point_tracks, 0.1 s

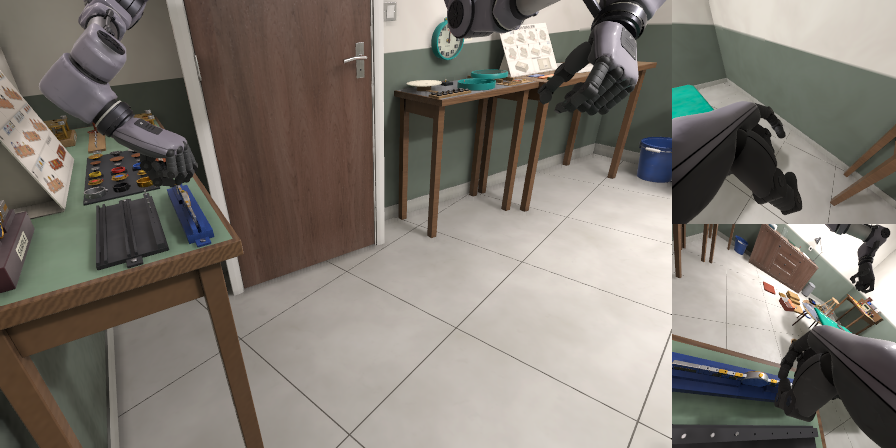R -298 -69 742, 9 87 48, 99 -14 7, 0, tips 15 38 108, 21 50 110, 5 44 72, -11 40 64, -27 38 57. L 312 -166 575, -58 68 45, 3 -53 85, 32, tips 15 -14 109, 24 -79 111, 5 -43 74, -11 -40 66, -27 -38 59. Base. Camera 1197, -6 -88 -47
0: (157.1, 122.3, 0.684)
1: (170.9, 186.6, 0.741)
2: (181.8, 185.3, 0.742)
3: (0.015, 0.038, 0.108)
4: (0.021, 0.050, 0.110)
5: (0.005, 0.044, 0.072)
6: (-0.011, 0.040, 0.064)
7: (-0.027, 0.038, 0.057)
10: (624.6, 34.8, 0.521)
11: (542.0, 103.5, 0.597)
12: (557.4, 113.8, 0.553)
13: (0.015, -0.014, 0.109)
14: (0.024, -0.079, 0.111)
15: (0.005, -0.043, 0.074)
16: (-0.011, -0.040, 0.066)
17: (-0.027, -0.038, 0.059)
base: (0.000, 0.000, 0.000)

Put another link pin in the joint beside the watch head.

0: (171.5, 123.0, 0.692)
1: (184.4, 186.7, 0.749)
2: (195.0, 185.3, 0.750)
3: (0.016, 0.038, 0.107)
4: (0.021, 0.050, 0.109)
5: (0.005, 0.044, 0.073)
6: (-0.011, 0.040, 0.063)
7: (-0.027, 0.038, 0.058)
10: (624.5, 34.7, 0.521)
11: (541.9, 103.4, 0.597)
12: (557.3, 113.8, 0.552)
14: (0.023, -0.079, 0.110)
